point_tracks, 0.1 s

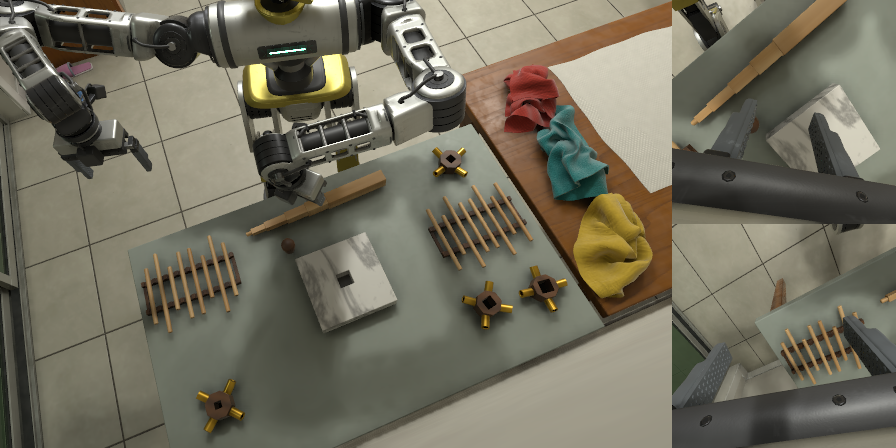R -444 -113 901, 4 42 91, 99 -13 2, 110. L -60 -62 927, 20 24 95, 88 39 -28, 52. Base. Camera 1005, -4 -42 -91
0: (83.8, 131.7, 0.792)
1: (84.6, 171.3, 0.900)
2: (148.5, 163.2, 0.902)
10: (289.0, 173.8, 0.813)
11: (321.2, 199.8, 0.916)
12: (291.6, 187.1, 0.937)
base: (0.000, 0.000, 0.000)

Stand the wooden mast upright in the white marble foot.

10: (289.9, 178.6, 0.875)
11: (323.9, 202.5, 0.973)
12: (301.5, 183.7, 0.999)
